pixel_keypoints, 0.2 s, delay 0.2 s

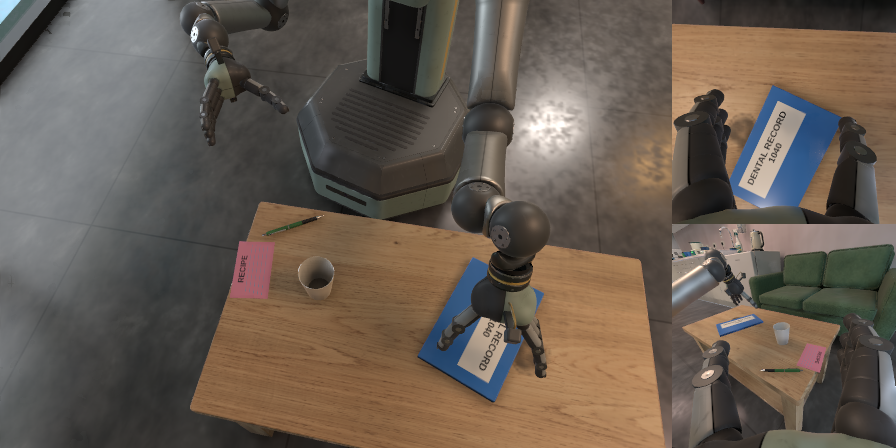R -174 -201 900, 40 82 -42, -92 35 -18, 126, tips 0 -75 145, 23 74 147, 0 74 147, -23 74 147. L 251 204 765, 1 85 53, -97 -11 20, 126, tips 0 76 145, 23 -74 147, 0 -74 147, -23 -74 147. Camera 874, -4 -51 -86

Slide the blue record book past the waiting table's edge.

R390278500444324500372360500 L649655553594719547683744548
